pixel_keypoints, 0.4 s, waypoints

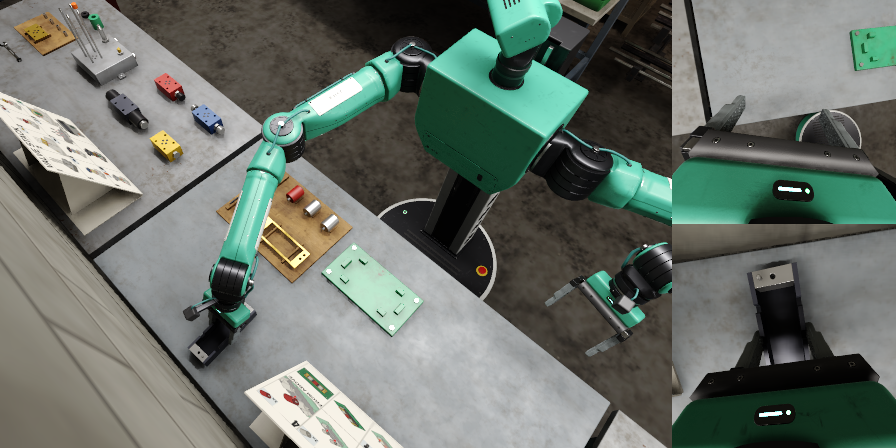R -279 262 1080, -25 70 66, -76 -56 31, 60. L 496 213 918, -47 64 61, -48 -76 44, 110. Base. Camera 1084, 2 -50 -86

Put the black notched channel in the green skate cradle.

R392601460399659465378632462 L782603500 B500500500
